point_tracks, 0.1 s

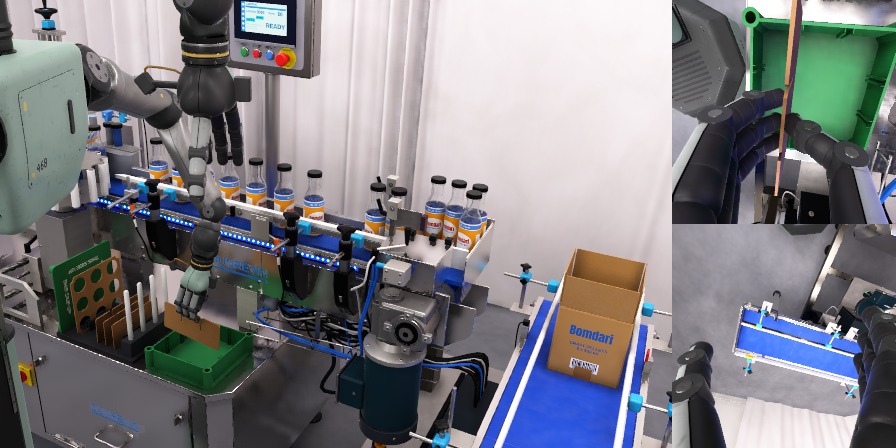R -172 -72 905, -4 91 41, 6 -41 91, 126, tips 0 -75 145, 23 74 147, 0 74 147, -23 74 147. L -397 246 1819, -24 91 34, 43 -22 88, 0, tips 0 8 144, 23 -7 146, 0 -7 146, -23 -7 146. Base. Camera 1146, 4 -91 -40
0: (205.9, 82.9, 0.856)
1: (196.1, 189.3, 0.838)
2: (221.4, 153.7, 0.972)
3: (0.000, -0.075, 0.145)
4: (0.023, 0.074, 0.147)
5: (0.000, 0.074, 0.147)
6: (-0.023, 0.074, 0.147)
10: (198.4, 273.7, 1.777)
11: (193.3, 310.9, 1.827)
12: (188.8, 313.3, 1.810)
13: (0.000, 0.008, 0.144)
14: (0.023, -0.007, 0.146)
15: (0.000, -0.007, 0.146)
16: (-0.023, -0.007, 0.146)
base: (0.000, 0.000, 0.000)

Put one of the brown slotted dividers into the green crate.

0: (206.1, 83.1, 0.856)
1: (196.3, 189.5, 0.838)
2: (221.6, 153.8, 0.972)
10: (198.7, 276.9, 1.782)
11: (193.8, 314.1, 1.831)
12: (189.3, 316.5, 1.813)
13: (0.000, -0.014, 0.131)
14: (0.023, 0.004, 0.141)
15: (0.000, 0.006, 0.140)
16: (-0.023, 0.004, 0.141)
